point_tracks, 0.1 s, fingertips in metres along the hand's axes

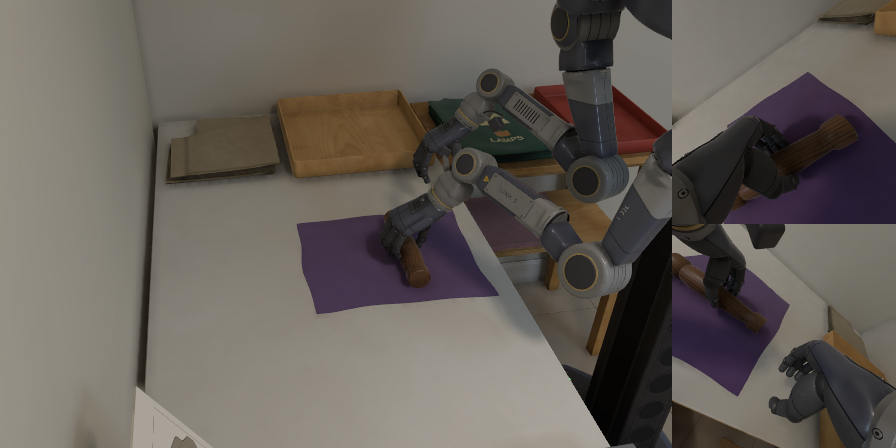R 235 -111 1606, 0 82 58, -99 8 -13, 40, tips 15 19 125, 21 74 126, 4 74 125, -12 75 122, -27 77 109. L 145 41 1467, -2 73 69, 99 -8 12, 38, tips 15 -19 125, 21 -71 125, 4 -72 125, -12 -73 122, -28 -71 109. Base. Camera 912, 0 -82 -58
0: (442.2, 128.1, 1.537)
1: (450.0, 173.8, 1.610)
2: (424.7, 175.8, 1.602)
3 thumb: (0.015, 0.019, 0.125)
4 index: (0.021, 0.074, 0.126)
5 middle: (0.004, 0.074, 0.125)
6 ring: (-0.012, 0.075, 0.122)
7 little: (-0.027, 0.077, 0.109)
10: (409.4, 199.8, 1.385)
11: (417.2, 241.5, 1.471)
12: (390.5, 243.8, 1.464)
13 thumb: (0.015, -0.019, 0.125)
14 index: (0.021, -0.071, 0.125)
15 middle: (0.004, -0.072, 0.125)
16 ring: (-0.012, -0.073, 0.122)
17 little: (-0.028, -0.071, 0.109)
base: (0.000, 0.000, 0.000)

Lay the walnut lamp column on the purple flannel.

0: (442.2, 128.0, 1.537)
1: (450.1, 173.7, 1.610)
2: (424.6, 175.7, 1.602)
5 middle: (0.004, 0.075, 0.125)
6 ring: (-0.012, 0.074, 0.122)
10: (409.4, 200.1, 1.385)
11: (417.7, 241.8, 1.471)
12: (390.1, 244.2, 1.464)
13 thumb: (0.015, -0.017, 0.125)
14 index: (0.021, -0.073, 0.125)
15 middle: (0.004, -0.074, 0.125)
16 ring: (-0.012, -0.075, 0.122)
17 little: (-0.028, -0.073, 0.109)
